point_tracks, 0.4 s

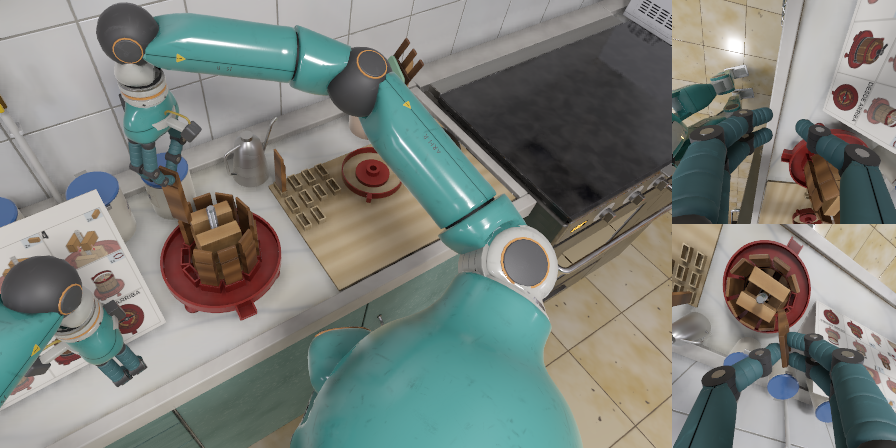R -269 -85 771, -8 61 79, -43 69 -58, 2, tips 0 -9 145, 12 9 147, -12 10 146. L -311 190 707, -2 52 86, -64 -67 39, 22, tips 0 20 145, 12 -19 147, -12 -19 146. Base. Camera 924, 6 -58 -81
0: (149.2, 109.4, 0.677)
1: (170.1, 165.2, 0.778)
2: (161.5, 173.7, 0.765)
3: (0.000, -0.009, 0.145)
4: (0.012, 0.009, 0.147)
5: (-0.012, 0.010, 0.146)
10: (87.3, 325.8, 0.604)
11: (114.6, 342.5, 0.715)
12: (128.2, 364.8, 0.699)
13: (0.000, 0.020, 0.145)
14: (0.012, -0.019, 0.147)
15: (-0.012, -0.019, 0.146)
base: (0.000, 0.000, 0.000)

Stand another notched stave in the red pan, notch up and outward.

0: (150.4, 157.6, 0.699)
1: (170.9, 207.3, 0.798)
2: (160.4, 213.6, 0.788)
3: (0.000, 0.015, 0.130)
4: (0.012, -0.010, 0.136)
5: (-0.012, -0.008, 0.137)
10: (87.2, 326.0, 0.604)
11: (114.6, 342.5, 0.715)
12: (128.2, 365.0, 0.699)
